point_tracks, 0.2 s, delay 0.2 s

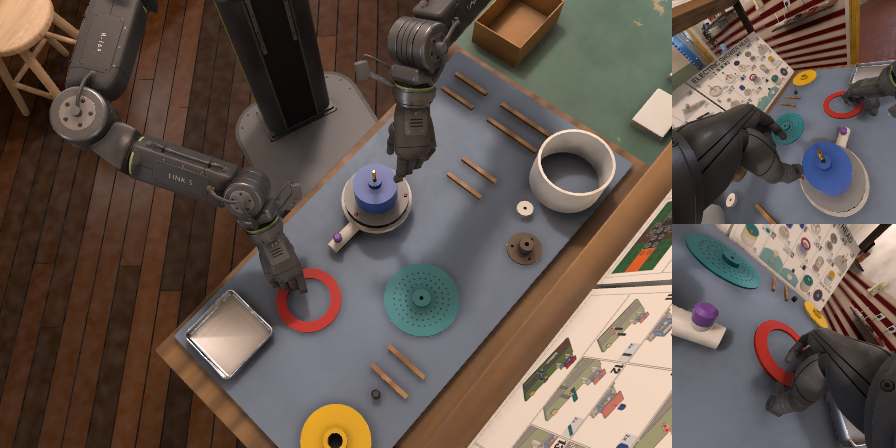R -72 98 1091, 15 45 88, 40 79 -47, 19, tips 14 17 90, 14 61 92, 5 37 63, -8 34 55, -18 32 50. L 96 -99 964, -14 41 90, -16 -91 39, 26, tips 13 -13 104, 13 -65 105, 5 -37 62, -8 -34 56, -18 -33 50. Base. Camera 1904, -11 -37 -92
0: (281.4, 249.1, 0.985)
1: (292.4, 266.9, 1.100)
2: (300.1, 284.5, 1.082)
3: (0.014, 0.017, 0.090)
4: (0.014, 0.061, 0.092)
5: (0.005, 0.037, 0.063)
6: (-0.008, 0.034, 0.055)
7: (-0.018, 0.032, 0.050)
10: (412.8, 121.0, 0.856)
11: (390.8, 150.6, 0.973)
12: (396.3, 174.8, 0.955)
13: (0.013, -0.013, 0.104)
14: (0.013, -0.065, 0.105)
15: (0.005, -0.037, 0.062)
16: (-0.008, -0.034, 0.056)
17: (-0.018, -0.033, 0.050)
base: (0.000, 0.000, 0.000)

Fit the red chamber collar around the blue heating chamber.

0: (282.4, 251.1, 0.993)
1: (293.7, 269.9, 1.106)
2: (300.2, 284.7, 1.091)
3: (0.014, 0.021, 0.090)
4: (0.015, 0.054, 0.090)
5: (0.005, 0.037, 0.060)
6: (-0.008, 0.034, 0.053)
7: (-0.017, 0.033, 0.048)
10: (412.9, 120.8, 0.856)
11: (390.8, 150.5, 0.973)
12: (396.3, 174.6, 0.955)
